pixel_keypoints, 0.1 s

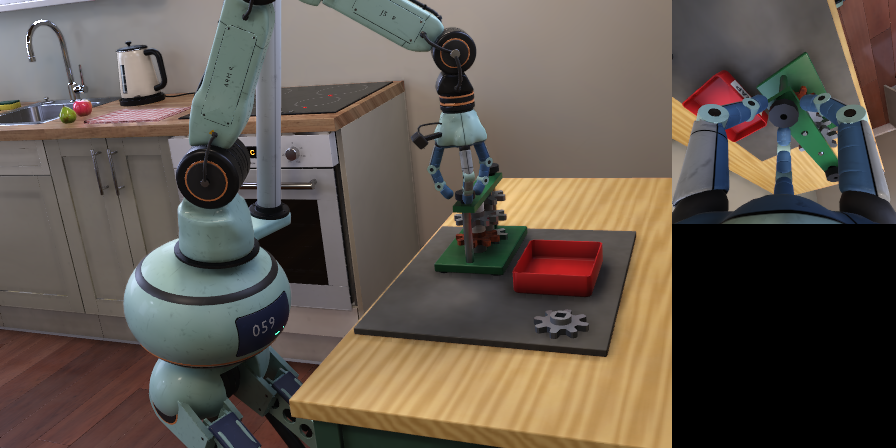R 231 -59 1418, 13 94 32, -3 -32 95, 43, tips 0 -29 147, 25 15 147, -25 14 147. Base. Camera 587, -12 -94 -31

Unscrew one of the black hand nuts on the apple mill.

R621353500621458501632442499t500499500i500500500m500500500
